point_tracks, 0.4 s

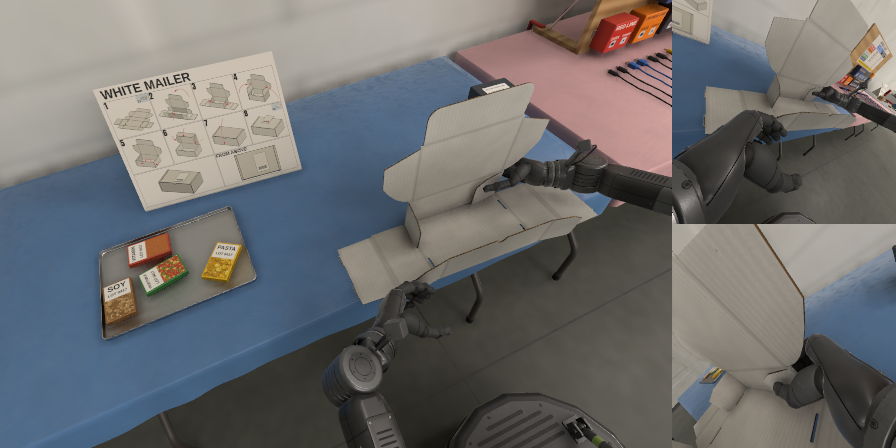R 349 -97 873, -86 51 -4, -45 -72 53, 4, tips 14 32 124, 21 51 125, 3 50 125, -11 49 119, -28 88 110. L 180 156 673, 90 11 42, 22 72 -66, 63, tips 15 -7 125, 21 -85 125, 4 -85 125, -13 -86 122, -28 -85 109. Base. Camera 1454, -6 -63 -77
0: (525.7, 156.3, 0.878)
1: (486.3, 185.3, 0.867)
2: (479.7, 178.6, 0.880)
3: (0.014, 0.032, 0.124)
4: (0.021, 0.051, 0.125)
5: (0.003, 0.050, 0.125)
6: (-0.011, 0.049, 0.119)
7: (-0.028, 0.088, 0.110)
10: (378.0, 307.8, 0.623)
11: (443.7, 329.6, 0.646)
12: (425.5, 289.8, 0.701)
13: (0.015, -0.007, 0.125)
14: (0.021, -0.085, 0.125)
15: (0.004, -0.085, 0.125)
16: (-0.013, -0.086, 0.122)
17: (-0.028, -0.085, 0.109)
base: (0.000, 0.000, 0.000)

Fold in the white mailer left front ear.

0: (524.9, 157.6, 0.880)
1: (485.3, 186.2, 0.871)
2: (479.7, 180.7, 0.881)
3: (0.007, 0.059, 0.112)
4: (0.020, 0.041, 0.121)
5: (0.006, 0.035, 0.115)
6: (-0.011, 0.047, 0.118)
7: (-0.028, 0.089, 0.110)
10: (372.2, 273.0, 0.666)
11: (432.6, 291.7, 0.693)
12: (418.7, 262.3, 0.740)
13: (0.015, -0.013, 0.125)
14: (0.021, -0.077, 0.125)
15: (0.004, -0.077, 0.125)
16: (-0.013, -0.078, 0.122)
17: (-0.028, -0.078, 0.109)
